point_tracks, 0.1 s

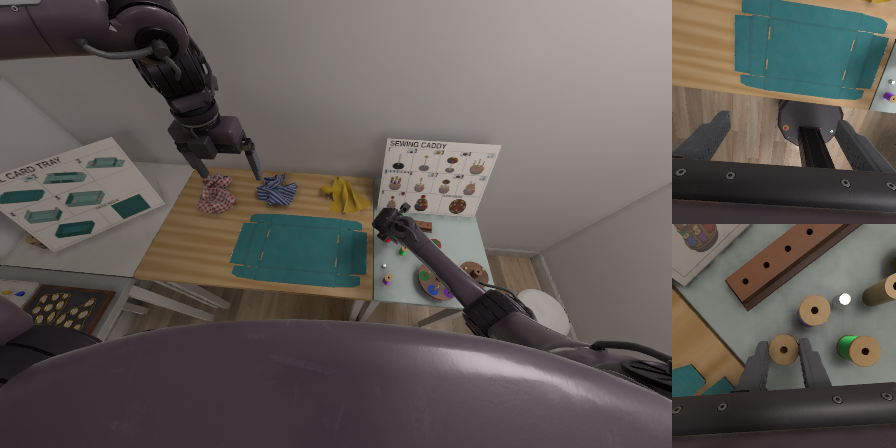R 209 42 884, 25 25 93, 74 58 -35, 30. L -229 -112 488, 0 52 85, 100 4 -3, 110. Base. Camera 821, 0 -52 -85
0: (386.8, 226.5, 0.772)
1: (382.8, 229.9, 0.893)
2: (393.2, 237.4, 0.875)
10: (201.8, 121.5, 0.385)
11: (259.3, 172.7, 0.486)
12: (200.4, 170.6, 0.489)
base: (0.000, 0.000, 0.000)

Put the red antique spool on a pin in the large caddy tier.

0: (387.0, 226.3, 0.770)
1: (386.0, 231.9, 0.886)
2: (390.2, 234.9, 0.879)
10: (201.7, 121.5, 0.385)
11: (259.3, 172.7, 0.486)
12: (200.3, 170.6, 0.489)
